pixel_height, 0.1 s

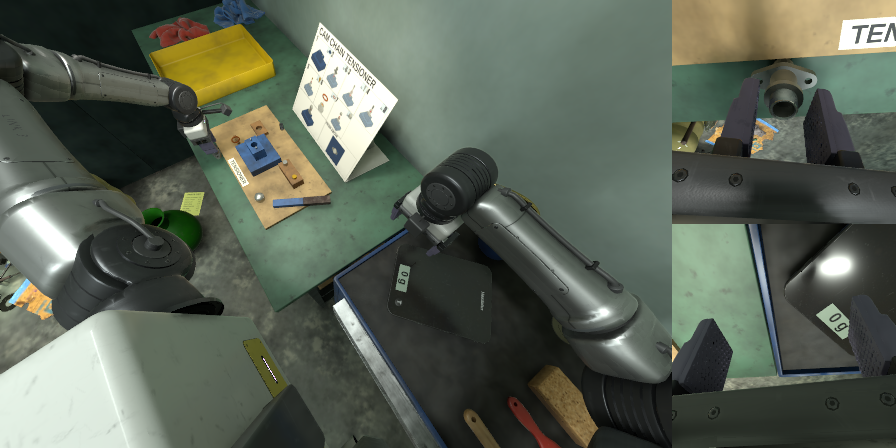R 170 437 179, 0 100 0, 63 0 -78, 94. L -420 577 541, 0 100 0, 32 0 -95, 38. Base. Camera 637, 0 92 40, 100 0 0

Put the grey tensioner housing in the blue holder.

L209143061500500500477 B500500500
